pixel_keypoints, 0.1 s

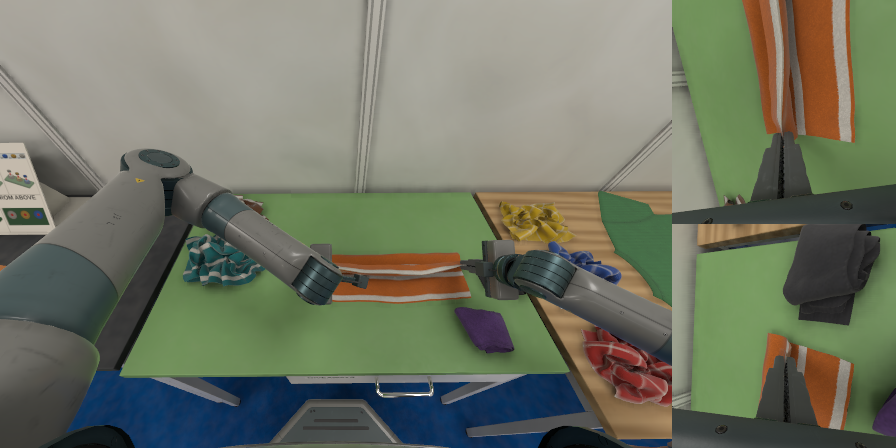R 369 116 702, -1 10 99, 1 99 -10, 3. L -33 123 696, 0 10 100, 1 100 -10, 3. Base. Head 0 48. Camera 1467, 0 -67 -75

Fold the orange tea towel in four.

R654585503627568502628575505 L485591501487579503487572500 B500500500
